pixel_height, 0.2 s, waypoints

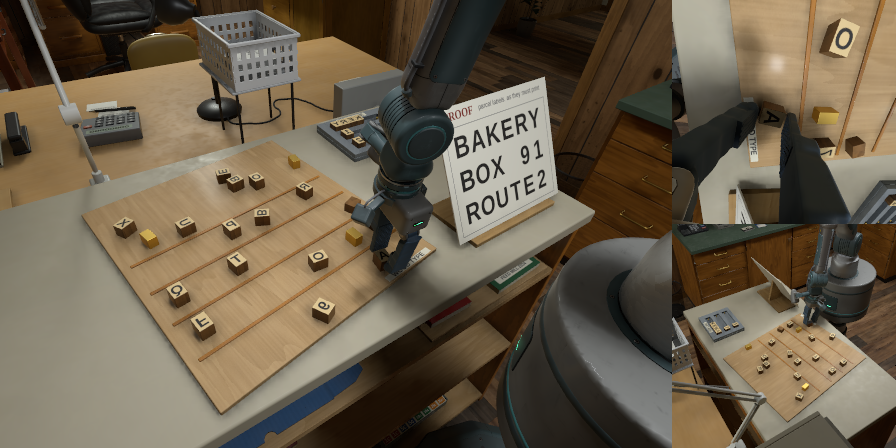R 92 477 493, -5 99 15, -46 -16 87, 33. Base. Camera 514, 2 66 75, 100 -3 0

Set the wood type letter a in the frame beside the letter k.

R381246035 B500500500
